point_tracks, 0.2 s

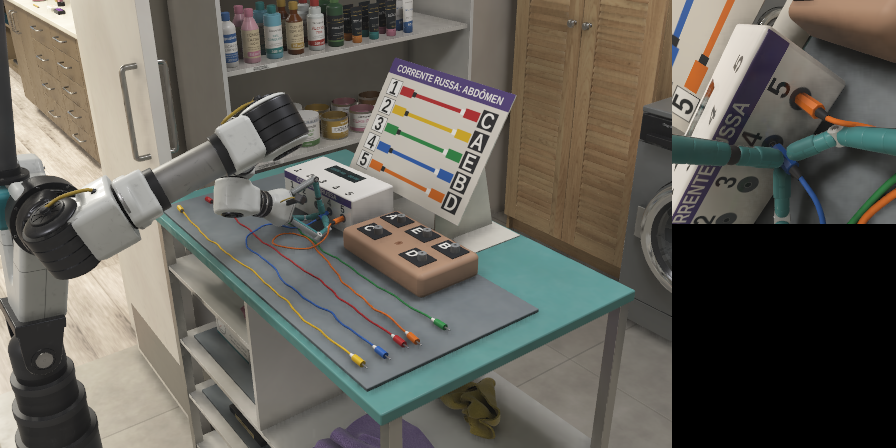R -12 -18 1841, 71 12 69, -31 94 15, 7, tips 0 -7 162, 10 4 167, -11 4 167. Base. Camera 832, -4 -90 -44
0: (292.0, 208.8, 1.758)
1: (331.6, 210.3, 1.839)
2: (328.1, 221.0, 1.843)
3: (0.000, -0.007, 0.162)
4: (0.010, 0.004, 0.167)
5: (-0.011, 0.004, 0.167)
base: (0.000, 0.000, 0.000)

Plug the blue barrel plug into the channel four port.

0: (293.4, 209.7, 1.761)
1: (333.4, 208.0, 1.839)
2: (331.4, 215.9, 1.844)
3: (0.000, -0.006, 0.162)
4: (-0.004, -0.002, 0.160)
5: (0.004, -0.002, 0.160)
